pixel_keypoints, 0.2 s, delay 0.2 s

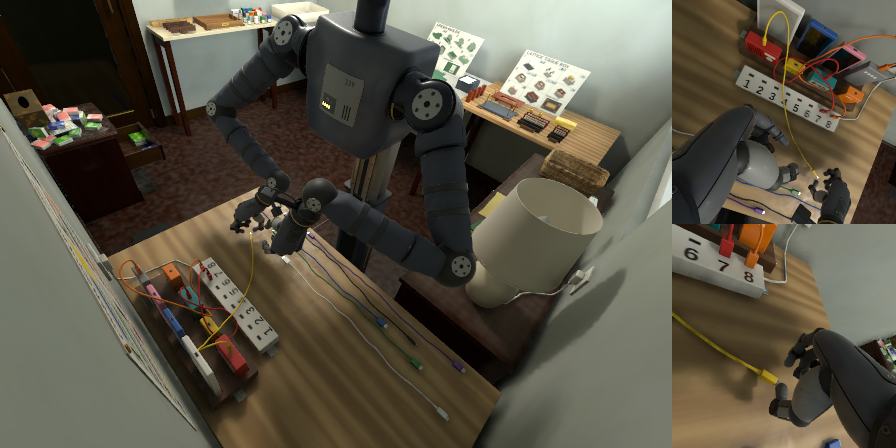R -296 28 1083, -12 69 72, -96 11 -26, 13, tips 17 27 106, 17 67 108, 6 43 75, -10 40 66, -22 39 60. L -174 28 802, -57 -8 82, 16 -99 2, 15, tips 15 -26 124, 15 -68 125, 6 -44 74, -10 -40 66, -22 -39 60. Base. Camera 856, 12 -68 -72

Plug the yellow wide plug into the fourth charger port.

R411483518421518518409520516t500500500i500500500m500500500r500500500l501500499 L452524500432507500429523500t500500500i499500500m500500500r500500500l500500500 B500500500
